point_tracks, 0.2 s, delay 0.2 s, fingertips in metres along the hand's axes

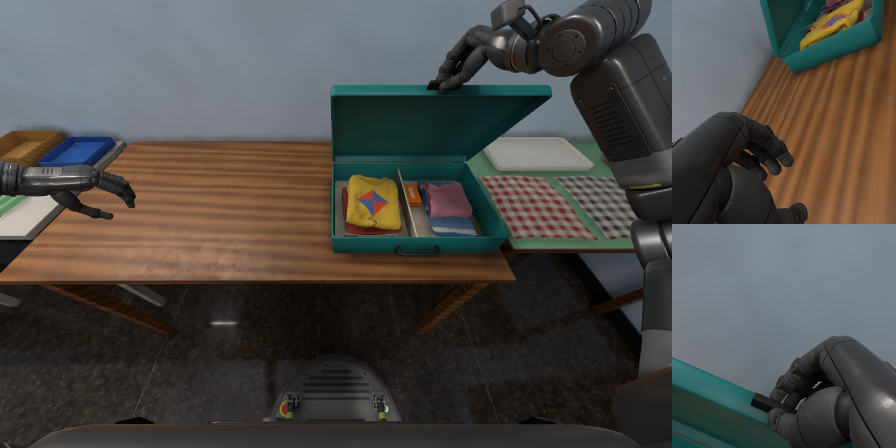R 227 -297 468, -34 19 92, 0 -98 20, 4, tips 15 39 123, 21 58 125, 4 59 125, -13 60 121, -28 58 109. L -505 -36 518, 17 51 85, -79 58 -19, 36, tips 15 -21 124, 21 -72 125, 4 -72 125, -13 -73 122, -28 -74 110. Base. Head 0 48. Camera 587, 0 -62 -78
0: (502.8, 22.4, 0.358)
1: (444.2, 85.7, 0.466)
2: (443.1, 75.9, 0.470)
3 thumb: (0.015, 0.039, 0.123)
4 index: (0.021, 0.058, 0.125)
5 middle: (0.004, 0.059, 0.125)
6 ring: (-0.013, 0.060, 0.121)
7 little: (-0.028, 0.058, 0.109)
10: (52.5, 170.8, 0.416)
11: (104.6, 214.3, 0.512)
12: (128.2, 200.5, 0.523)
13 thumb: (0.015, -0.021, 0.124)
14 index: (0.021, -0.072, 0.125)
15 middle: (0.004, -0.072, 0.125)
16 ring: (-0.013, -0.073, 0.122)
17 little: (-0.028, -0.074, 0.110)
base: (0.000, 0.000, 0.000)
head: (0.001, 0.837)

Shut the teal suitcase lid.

0: (505.0, 42.8, 0.353)
1: (444.8, 98.7, 0.463)
2: (444.1, 90.0, 0.466)
3 thumb: (0.018, 0.053, 0.117)
4 index: (0.021, 0.052, 0.124)
5 middle: (0.004, 0.058, 0.124)
6 ring: (-0.013, 0.060, 0.122)
7 little: (-0.028, 0.057, 0.109)
10: (52.7, 170.7, 0.417)
11: (104.7, 214.2, 0.513)
12: (128.4, 200.5, 0.523)
13 thumb: (0.015, -0.022, 0.124)
15 middle: (0.004, -0.071, 0.125)
16 ring: (-0.013, -0.072, 0.122)
